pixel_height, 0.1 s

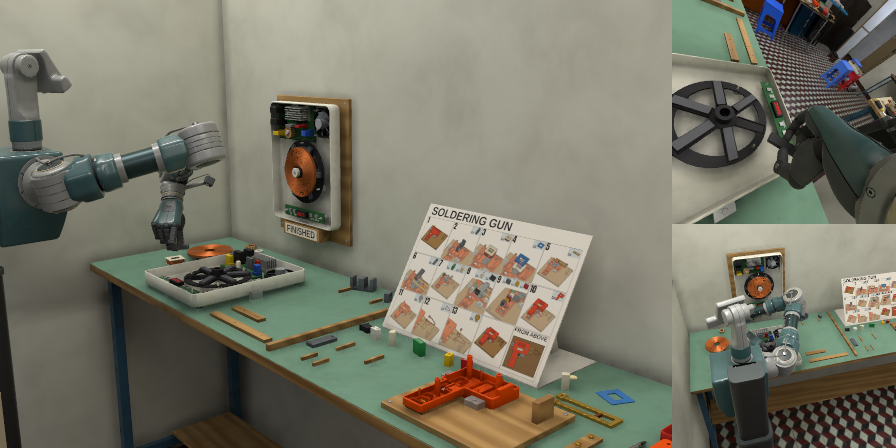R -431 514 1963, 7 100 1, -9 2 -100, 3, tips 18 34 106, 18 60 108, 7 44 63, -10 42 56, -22 42 51. Base. Camera 605, 0 22 98, 100 1 0

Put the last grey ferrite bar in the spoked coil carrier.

R189255083499482498497t501506497i501494497m500500500r500500500l501499501 B500500500
